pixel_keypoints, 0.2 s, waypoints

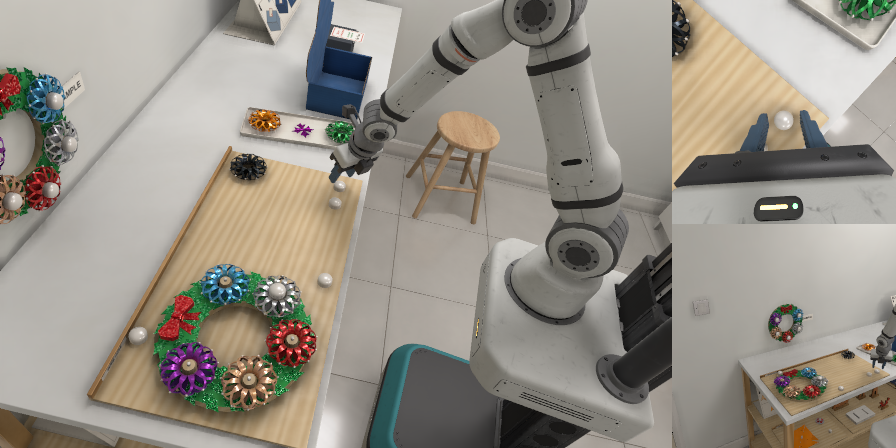R 15 -123 1146, -34 41 85, 81 -34 49, 42. Camera 1591, 14 -68 -72

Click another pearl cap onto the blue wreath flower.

R523391507494435506514424506
